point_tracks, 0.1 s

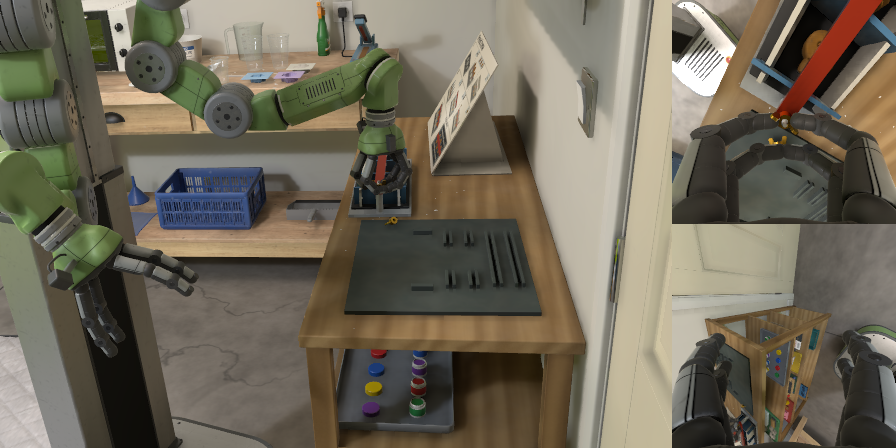R -260 122 991, 65 70 30, -76 59 27, 126, tips 18 -74 147, 18 74 147, -18 74 147, -18 -74 147. L 99 -68 1506, 6 91 42, 90 -23 37, 10, tips 19 13 130, 18 -13 130, -18 -6 128, -18 6 129. Base. Camera 640, -6 -90 -42
0: (82.5, 251.4, 0.955)
1: (185.0, 280.8, 0.972)
2: (112.1, 339.7, 1.011)
3: (0.018, -0.074, 0.147)
4: (0.018, 0.074, 0.147)
5: (-0.018, 0.074, 0.147)
6: (-0.018, -0.074, 0.147)
10: (380.1, 136.1, 1.456)
11: (388.1, 189.0, 1.512)
12: (375.6, 192.1, 1.501)
13: (0.019, 0.013, 0.130)
14: (0.018, -0.013, 0.130)
15: (-0.018, -0.006, 0.128)
16: (-0.018, 0.006, 0.129)
base: (0.000, 0.000, 0.000)

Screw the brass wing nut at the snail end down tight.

0: (82.5, 251.3, 0.955)
1: (185.0, 280.7, 0.972)
2: (112.1, 339.5, 1.011)
10: (376.4, 136.1, 1.455)
11: (383.1, 190.4, 1.505)
12: (373.6, 190.9, 1.505)
13: (0.018, 0.004, 0.125)
14: (0.018, 0.001, 0.122)
15: (-0.018, 0.005, 0.121)
16: (-0.018, -0.006, 0.121)
